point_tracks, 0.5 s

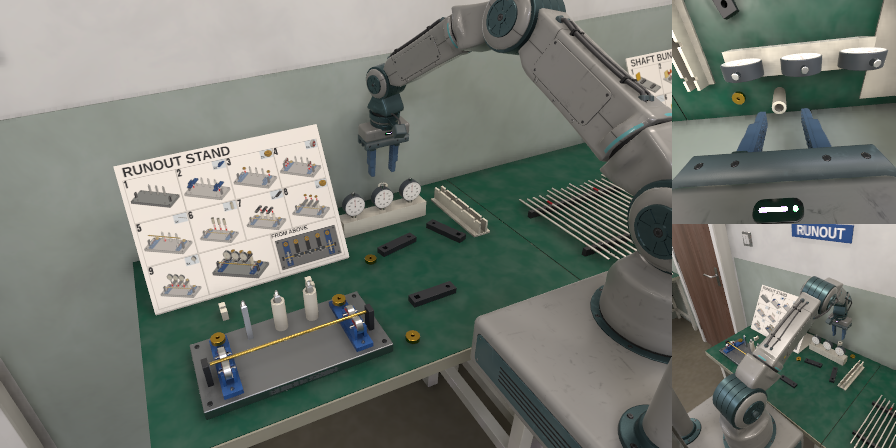R 112 -136 1201, 2 78 62, -92 25 -29, 44. Base. Camera 668, -6 -83 -55
0: (383.1, 122.6, 1.127)
1: (392.5, 164.5, 1.210)
2: (369.1, 170.1, 1.192)
base: (0.000, 0.000, 0.000)

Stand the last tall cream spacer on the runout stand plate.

0: (384.9, 127.9, 1.145)
1: (394.0, 168.7, 1.230)
2: (371.0, 174.3, 1.211)
